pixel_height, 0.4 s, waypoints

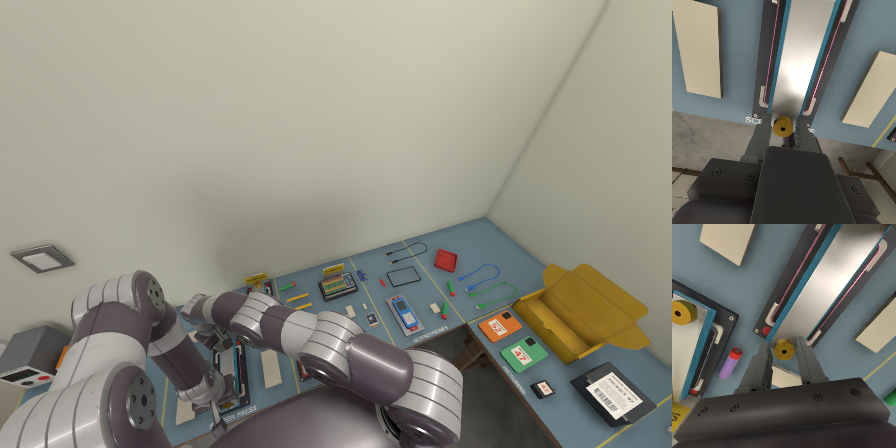R -365 836 312, 1 100 0, -47 0 -88, 35. L -305 838 150, 0 100 0, 93 0 37, 35. Base. Camera 889, 0 69 72, 100 0 0

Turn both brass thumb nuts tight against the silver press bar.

R224341052500389500500 L226401050500390500500 B500500500
